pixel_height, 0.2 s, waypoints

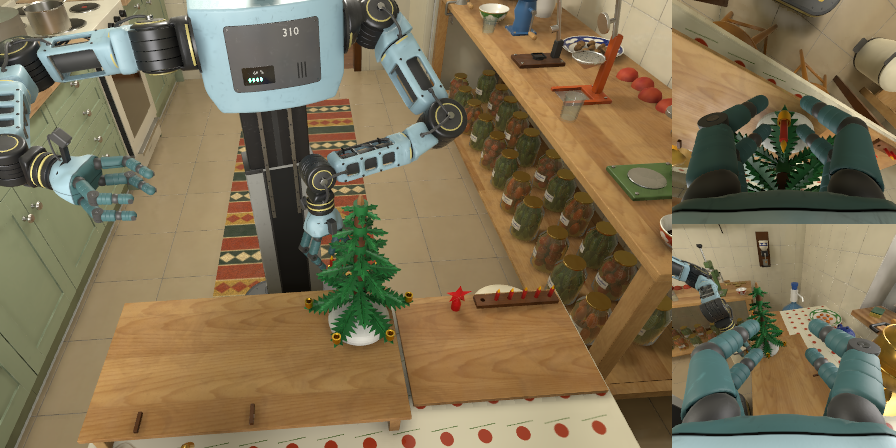R -342 469 601, 96 21 -17, -18 0 -98, 50, tips 19 -33 131, 19 33 131, -19 33 131, -19 -33 131. L -40 784 749, 6 99 -15, 83 4 55, 32, tips 19 24 131, 19 -24 131, -19 -23 131, -19 23 131. Base. Camera 948, -2 67 74, 100 2 0

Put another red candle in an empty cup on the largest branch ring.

R136193478i500500500m500499499r500500500 L323246183501500500525t500512500i500487500m500487500r500513500 B500500500
